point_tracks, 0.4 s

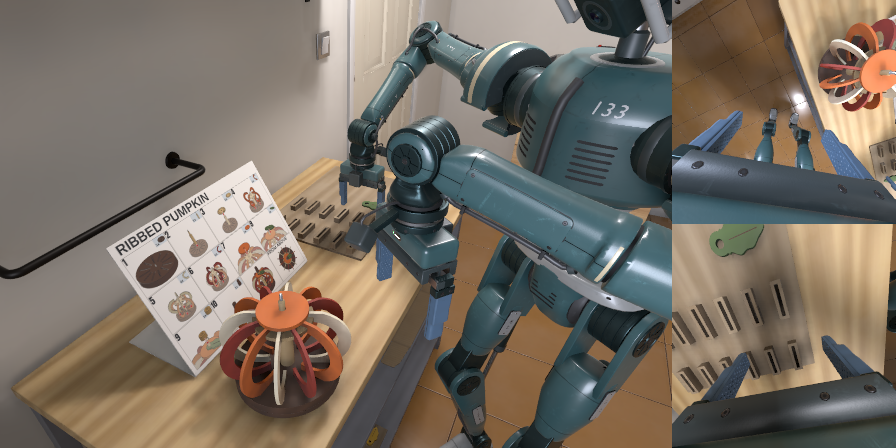R 71 -53 1203, 2 84 54, 86 26 -44, 101. L 94 97 572, 1 84 54, -41 -49 77, 110. Base. Camera 719, -1 -84 -54
0: (361.2, 164.2, 1.138)
1: (341.7, 198.7, 1.229)
2: (380.3, 209.3, 1.176)
10: (414.4, 219.8, 0.506)
11: (381.8, 268.4, 0.621)
12: (435.1, 330.5, 0.522)
base: (0.000, 0.000, 0.000)

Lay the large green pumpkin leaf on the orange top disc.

0: (372.0, 157.1, 1.241)
1: (352.6, 190.0, 1.329)
2: (389.7, 198.3, 1.282)
10: (414.2, 219.9, 0.506)
11: (381.6, 268.5, 0.622)
12: (435.0, 330.6, 0.522)
